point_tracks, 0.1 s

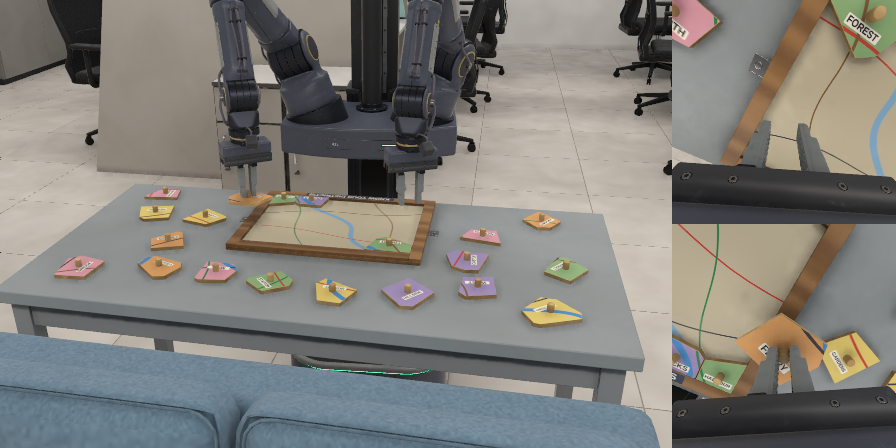R -204 -77 1650, 1 91 41, -92 17 -35, 12. L 167 -58 1609, 2 91 41, -98 10 -19, 29. Base. Camera 1450, -2 -91 -41
0: (243.7, 140.4, 1.601)
1: (253.7, 188.9, 1.656)
2: (240.5, 191.1, 1.644)
10: (409.9, 146.8, 1.560)
11: (398.2, 198.6, 1.605)
12: (418.9, 196.5, 1.614)
base: (0.000, 0.000, 0.000)

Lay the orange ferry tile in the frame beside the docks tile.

0: (268.7, 137.9, 1.613)
1: (277.1, 186.2, 1.668)
2: (265.7, 188.4, 1.656)
10: (429.4, 149.8, 1.540)
11: (416.9, 201.9, 1.586)
12: (438.0, 200.1, 1.593)
